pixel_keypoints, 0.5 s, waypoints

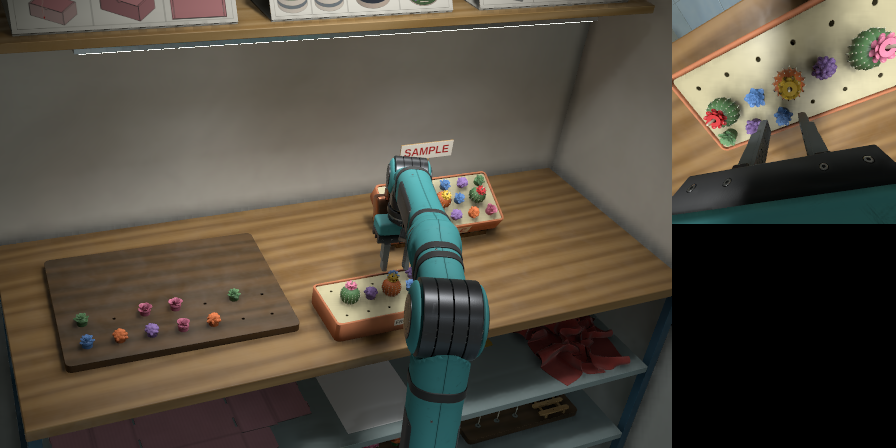R 130 89 1926, -10 84 54, -97 5 -24, 40. Base. Camera 1190, 10 -84 -54

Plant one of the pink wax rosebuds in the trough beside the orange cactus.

R526469464534539466505541465 B500500500
